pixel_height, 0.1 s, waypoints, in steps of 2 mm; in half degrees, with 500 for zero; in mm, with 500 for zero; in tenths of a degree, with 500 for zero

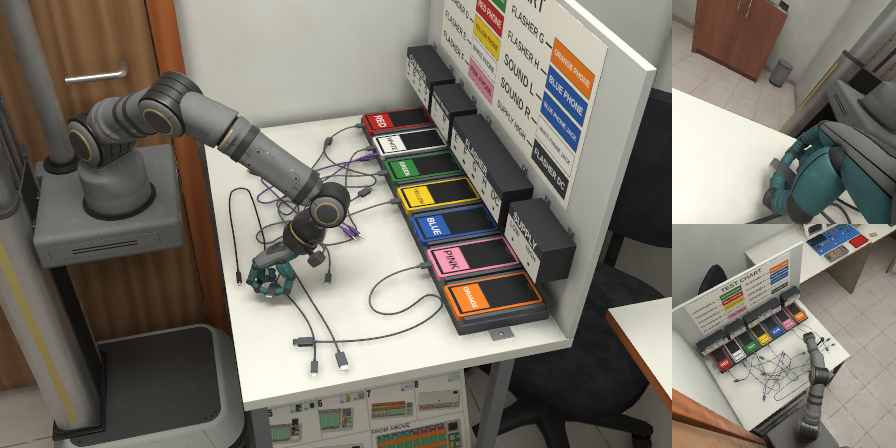R -133 939 904, -3 98 -21, -99 0 15, 5, tips 15 26 90, 15 50 91, 6 38 53. Base. Camera 1760, -1 65 76, 100 1 0

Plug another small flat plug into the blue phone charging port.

R261302403501512500495t501507497i501492496m500500500 B500499500
